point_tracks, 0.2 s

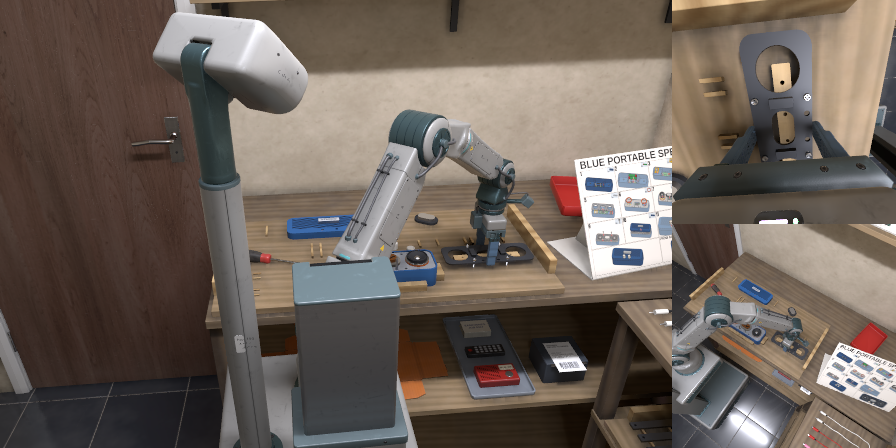R 384 70 1434, 2 87 49, 7 49 -87, 78. Base. Camera 820, -2 -87 -49
0: (489.4, 209.1, 1.375)
1: (478.5, 240.5, 1.476)
2: (490.1, 260.7, 1.391)
base: (0.000, 0.000, 0.000)

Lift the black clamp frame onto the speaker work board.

0: (489.5, 209.2, 1.375)
1: (477.6, 239.0, 1.483)
2: (491.2, 262.5, 1.384)
